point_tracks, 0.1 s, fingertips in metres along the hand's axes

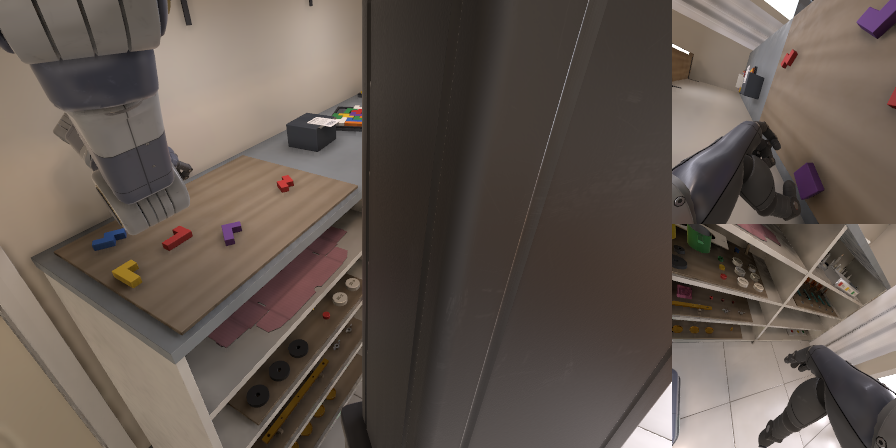R 357 272 828, 4 83 55, -23 -53 81, 96, tips 15 -12 123, 21 106 124, 4 106 125, -13 107 122, -28 104 102. L -401 -88 887, -22 56 80, -79 37 -48, 31, tips 16 -15 107, 16 -79 108, 6 -44 74, -10 -40 66, -21 -39 60. Base. Camera 1327, -4 -83 -56
0: (508.8, 307.9, 0.762)
1: (513.2, 368.7, 0.781)
2: (482.4, 326.5, 0.875)
3 thumb: (0.015, -0.012, 0.123)
4 index: (0.021, 0.106, 0.124)
5 middle: (0.004, 0.106, 0.125)
6 ring: (-0.013, 0.107, 0.122)
7 little: (-0.028, 0.104, 0.102)
10: (156.9, 149.0, 0.791)
11: (154.0, 189.3, 0.875)
12: (175.7, 182.3, 0.899)
13 thumb: (0.016, -0.015, 0.107)
14 index: (0.016, -0.079, 0.108)
15 middle: (0.006, -0.044, 0.074)
16 ring: (-0.010, -0.040, 0.066)
17 little: (-0.021, -0.039, 0.060)
base: (0.000, 0.000, 0.000)

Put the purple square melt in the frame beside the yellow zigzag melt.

0: (508.9, 307.9, 0.762)
1: (513.3, 368.7, 0.781)
2: (482.4, 326.5, 0.875)
10: (148.7, 155.6, 0.793)
11: (147.4, 192.5, 0.881)
12: (169.4, 186.0, 0.903)
13 thumb: (0.015, -0.015, 0.107)
14 index: (0.016, -0.079, 0.107)
